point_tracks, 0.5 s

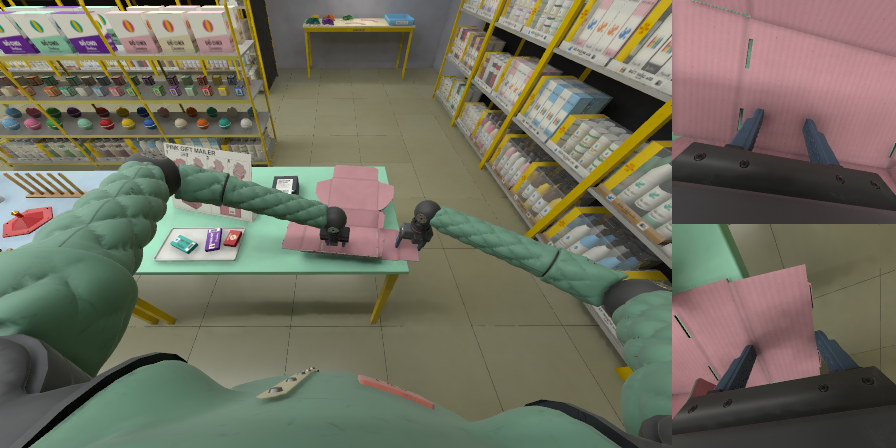R 302 93 938, -8 63 77, 99 14 -2, 82. L -1 81 943, 3 46 89, 99 10 -8, 56. Base. Head 6 50. Camera 794, 0 -64 -77
0: (417.4, 227.4, 0.846)
1: (394.9, 243.4, 0.939)
2: (419.2, 246.8, 0.937)
10: (333.8, 229.8, 0.837)
11: (343.6, 243.1, 0.940)
12: (325.8, 241.3, 0.946)
base: (0.000, 0.000, 0.000)
head: (0.103, 0.871)

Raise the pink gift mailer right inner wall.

0: (416.6, 225.0, 0.835)
1: (394.4, 241.5, 0.929)
2: (418.4, 244.7, 0.927)
10: (334.0, 231.6, 0.845)
11: (343.9, 244.8, 0.948)
12: (326.1, 242.8, 0.954)
